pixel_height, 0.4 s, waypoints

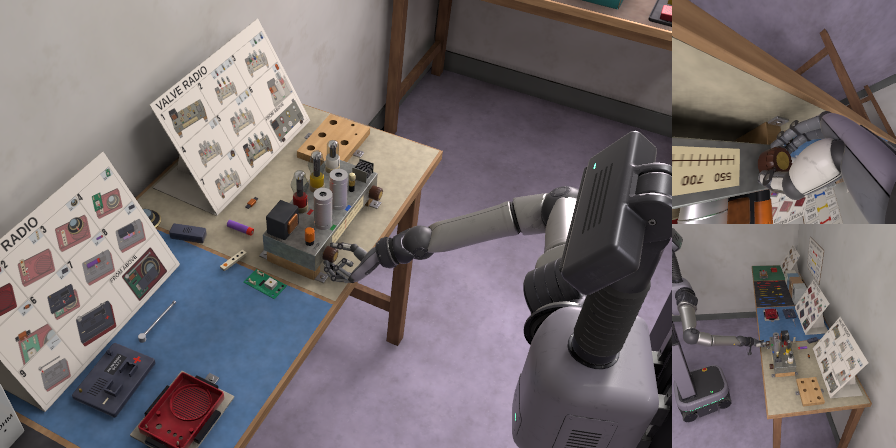R 8 1234 1133, -88 1 47, -31 75 -58, 24, tips 12 16 104, 20 52 104, 4 54 103, -8 36 47. Base. Camera 1289, 1 71 71, 100 -1 0

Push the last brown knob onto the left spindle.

R339256065500500500514t500493500i500511500m500510501r500499502 B500500500
